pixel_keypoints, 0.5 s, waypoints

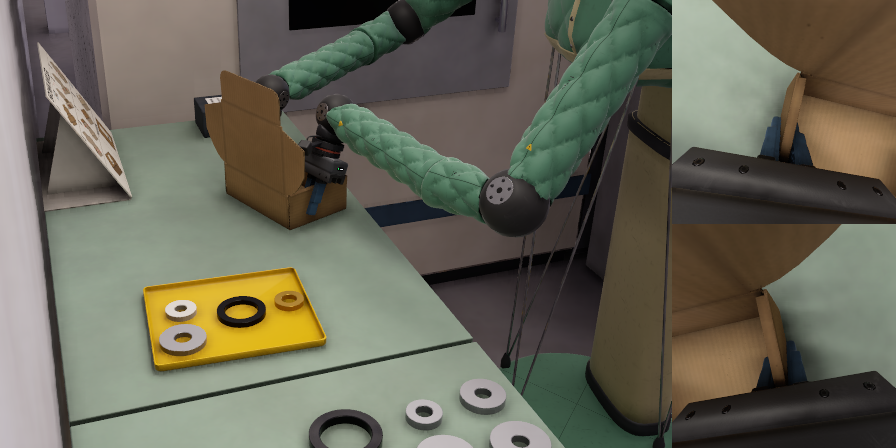R -208 -103 2029, -28 93 23, -66 -36 66, 9. L -59 -35 1869, -29 93 21, -66 -36 66, 11. Base. Camera 875, 1 -88 -47

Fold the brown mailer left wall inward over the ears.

R425366502414441502409436500 L488396499468472497476477500 B500500500
